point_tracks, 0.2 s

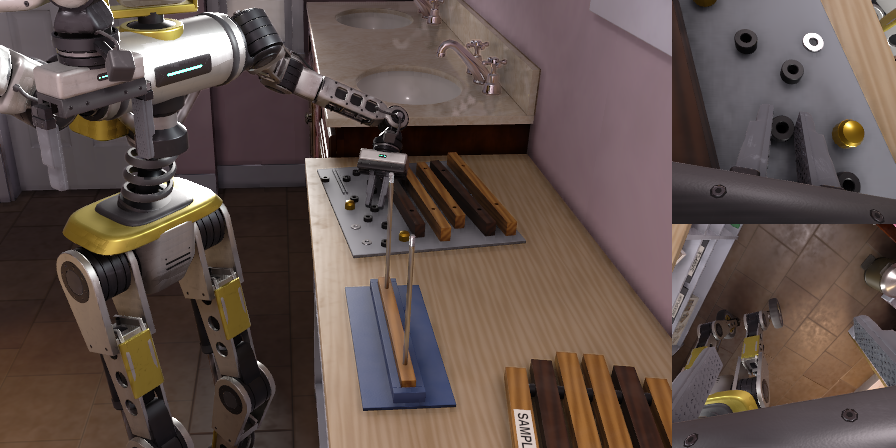R -270 -72 884, -1 89 46, -62 35 -70, 110. L 89 -49 1745, -22 94 -28, -95 -15 26, 19. Base. Camera 778, 1 -89 -46
0: (88.3, 59.3, 0.830)
1: (147.3, 145.5, 0.930)
2: (53.8, 178.9, 0.839)
10: (384.5, 154.0, 1.778)
11: (365.7, 200.4, 1.750)
12: (382.2, 202.8, 1.740)
base: (0.000, 0.000, 0.000)

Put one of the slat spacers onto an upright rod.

10: (384.7, 148.1, 1.772)
11: (367.5, 194.9, 1.743)
12: (380.8, 196.8, 1.734)
